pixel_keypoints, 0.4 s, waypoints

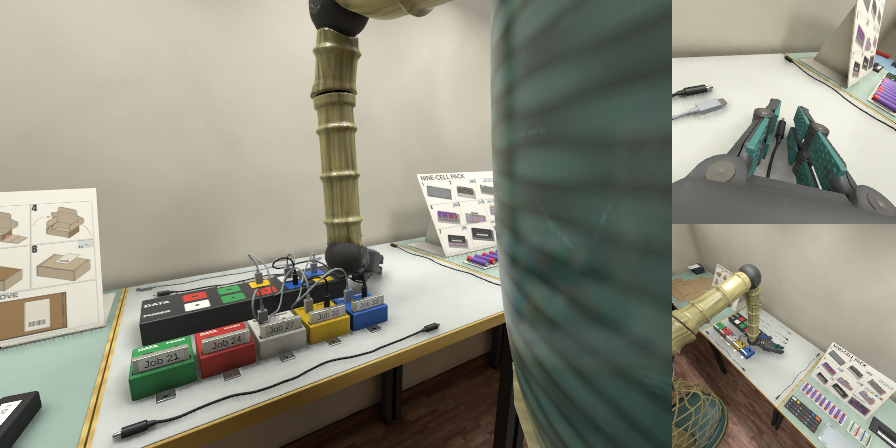R 105 113 886, 37 20 91, 92 7 -39, 21. Base. Camera 1096, -2 -98 -20

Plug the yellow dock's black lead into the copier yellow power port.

R524553500533558495540559505 B500500500
